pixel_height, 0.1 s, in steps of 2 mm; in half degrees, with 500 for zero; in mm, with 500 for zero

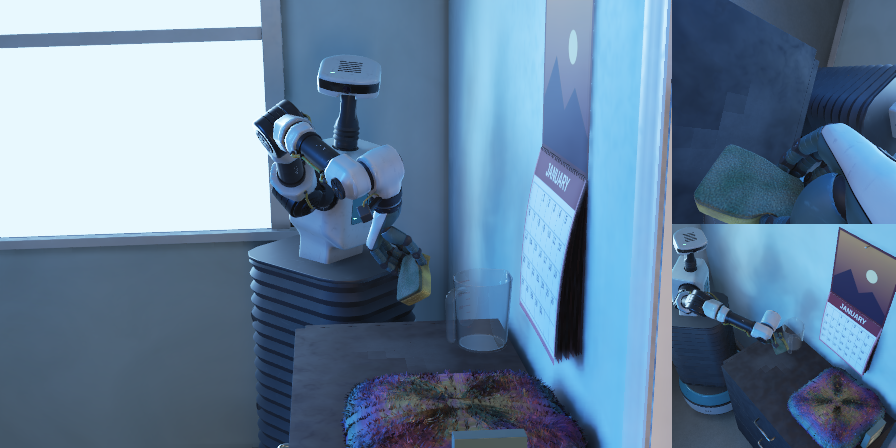R 128 548 1756, 65 75 4, -65 53 55, 36, tips 15 17 125, 21 69 126, 4 66 126, -12 60 122, -28 61 110. Camera 1605, -1 25 97, 100 3 0

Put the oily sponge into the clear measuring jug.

R417254538515521494485t499509499i500495499m500497499r500498499l500500500
